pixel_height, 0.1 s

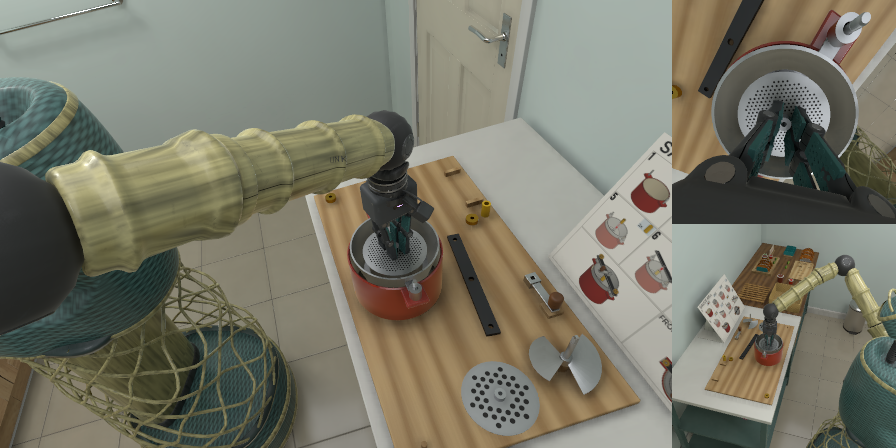R 12 604 517, 0 100 0, -89 1 -45, 14. Camera 747, -11 72 69, 99 16 0

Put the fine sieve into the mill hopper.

R393245132500500500486
